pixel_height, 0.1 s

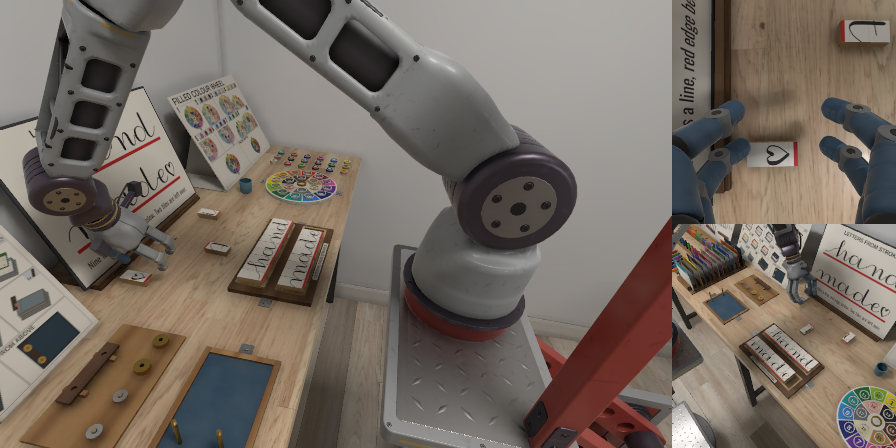R -345 463 557, 8 88 47, 99 0 -17, 62, tips 18 -39 147, 18 39 147, -18 40 146, -18 -39 146. Base. Camera 521, 5 54 84, 100 -9 0

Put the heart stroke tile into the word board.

R136257052500500501501t500500500i500500500m500500500r500500500 B500500500
